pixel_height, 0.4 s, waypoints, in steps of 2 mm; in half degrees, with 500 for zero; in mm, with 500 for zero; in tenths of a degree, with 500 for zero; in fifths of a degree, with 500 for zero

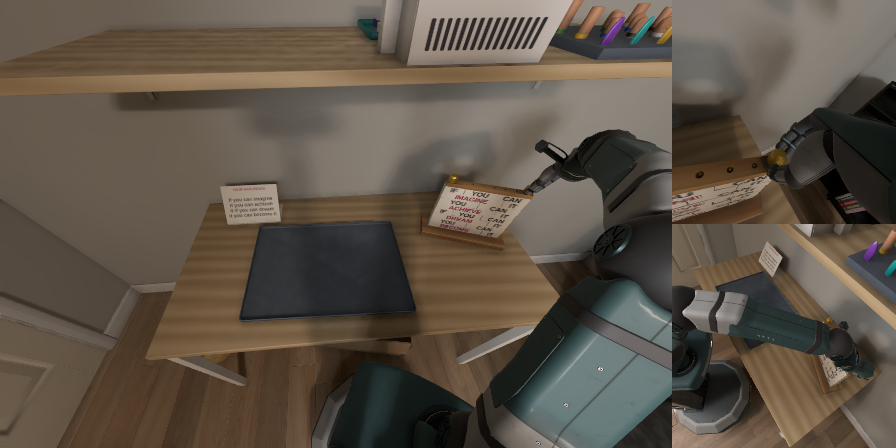R 583 429 519, -15 97 21, 82 0 58, 22, tips 15 28 124, 20 65 125, 4 63 125. Base. Head 26 49. Camera 1437, 0 75 66, 100 0 0

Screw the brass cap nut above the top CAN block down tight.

R531187504500500500508t500497500i500504500m500506501
